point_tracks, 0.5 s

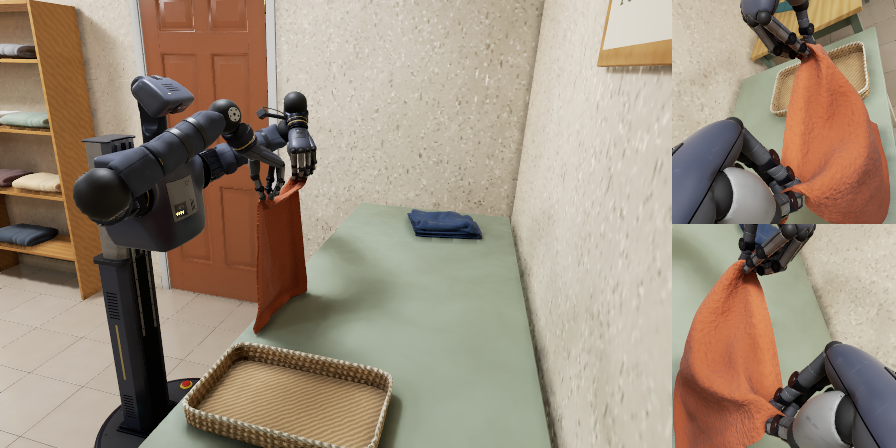R -174 -76 1136, -2 95 32, 80 -18 57, 2, tips 15 37 126, 21 54 127, 4 54 126, -12 46 122, -28 49 109. L -115 -140 1322, -2 94 33, -23 -32 92, 0, tips 16 -38 125, 21 -51 126, 5 -51 125, -12 -47 122, -28 -49 109. Base. Camera 691, 2 -94 -33
0: (263.7, 144.5, 1.098)
1: (261.2, 193.2, 1.130)
2: (269.1, 192.0, 1.142)
3: (0.015, 0.037, 0.126)
4: (0.021, 0.054, 0.127)
5: (0.004, 0.054, 0.126)
6: (-0.012, 0.046, 0.122)
7: (-0.028, 0.049, 0.109)
10: (294.8, 133.2, 1.283)
11: (294.8, 174.1, 1.331)
12: (295.8, 175.7, 1.313)
13: (0.016, -0.038, 0.125)
14: (0.021, -0.051, 0.126)
15: (0.005, -0.051, 0.125)
16: (-0.012, -0.047, 0.122)
17: (-0.028, -0.049, 0.109)
base: (0.000, 0.000, 0.000)

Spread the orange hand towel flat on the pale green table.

0: (288.7, 168.4, 1.098)
1: (285.9, 216.5, 1.131)
2: (292.7, 215.1, 1.142)
3: (0.019, 0.072, 0.108)
4: (0.019, 0.031, 0.116)
5: (0.005, 0.043, 0.121)
6: (-0.012, 0.047, 0.121)
7: (-0.027, 0.049, 0.109)
10: (316.1, 153.4, 1.283)
11: (315.3, 193.5, 1.332)
12: (316.7, 195.4, 1.313)
13: (0.019, -0.071, 0.109)
14: (0.019, -0.031, 0.116)
15: (0.005, -0.042, 0.120)
